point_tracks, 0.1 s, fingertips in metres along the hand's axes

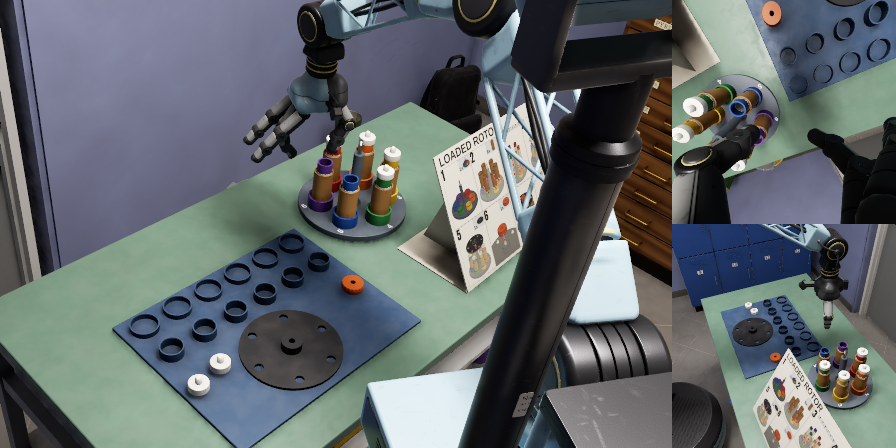R -48 -158 1660, -11 75 65, -94 13 -32, 64, tips 0 -45 176, 30 124 157, 0 43 178, -30 124 157. Camera 2007, 10 -78 -62
0: (317.1, 95.1, 1.583)
1: (330.8, 143.3, 1.674)
2: (291.8, 147.6, 1.647)
3 thumb: (0.000, -0.045, 0.176)
4 index: (0.030, 0.124, 0.157)
5 middle: (0.000, 0.043, 0.178)
6 ring: (-0.030, 0.124, 0.157)

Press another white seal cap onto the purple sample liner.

0: (309.2, 108.3, 1.555)
1: (322.0, 155.1, 1.650)
2: (284.7, 163.4, 1.613)
5 middle: (0.000, 0.043, 0.177)
